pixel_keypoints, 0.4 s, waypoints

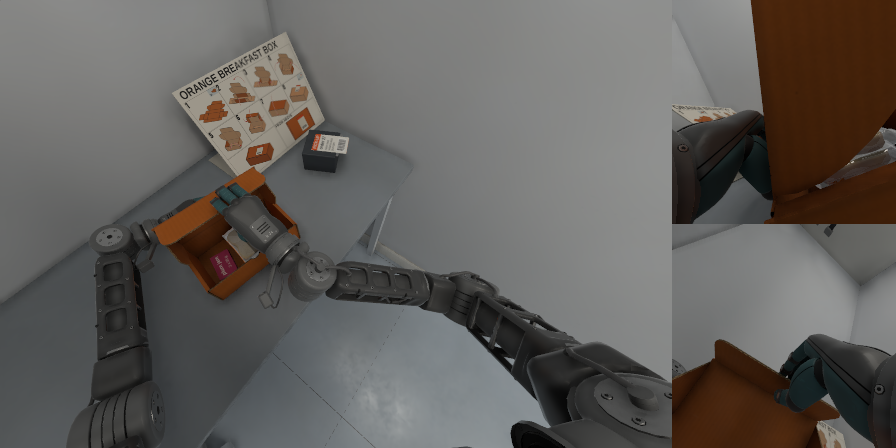R -219 -32 473, -70 -34 63, -28 -68 -68, 12, tips 15 36 123, 21 62 126, 4 63 126, -13 61 123. L -321 -5 672, 54 14 83, -51 84 19, 60, tips 16 -9 124, 21 -84 126, 4 -85 125, -12 -85 122. Base. Camera 1434, 0 -49 -87

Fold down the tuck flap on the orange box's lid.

R376434297382465399358425393t500486501i500513500m500511499r501514499 L338485500378515501392476499t499500500i500500500m500500500r500500500 B500500500
